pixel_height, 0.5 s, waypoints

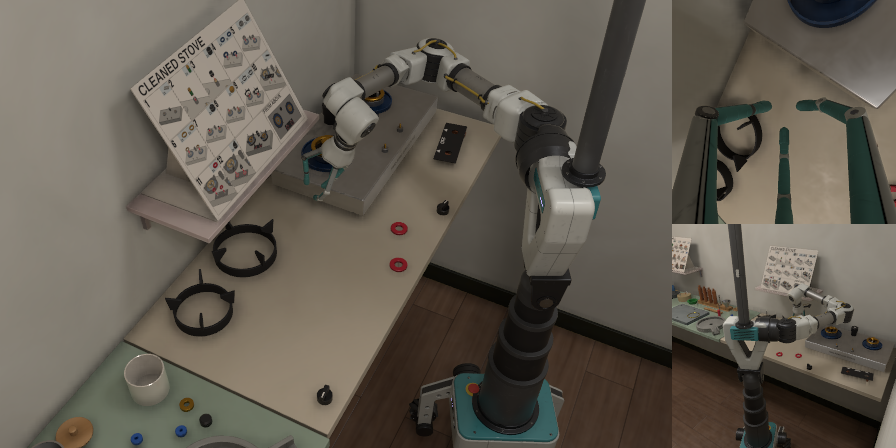R -57 1296 1444, -37 91 19, 82 41 -39, 41, tips 0 -27 199, 23 13 199, -23 14 199. Base. Camera 1434, 0 70 71, 100 0 0

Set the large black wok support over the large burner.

R274227108506503516499t500500500i500500500m500500500
